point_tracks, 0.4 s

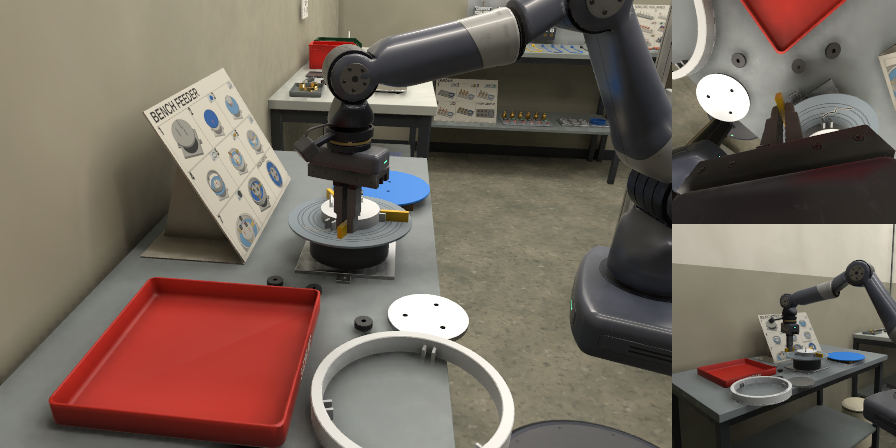R 17 -2 844, -1 90 43, -89 -20 41, 7. Camera 479, 1 -91 -42
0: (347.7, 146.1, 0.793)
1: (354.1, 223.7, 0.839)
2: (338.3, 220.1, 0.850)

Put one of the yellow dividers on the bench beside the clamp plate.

0: (359.1, 205.2, 0.799)
1: (363.2, 278.6, 0.845)
2: (350.9, 276.0, 0.852)
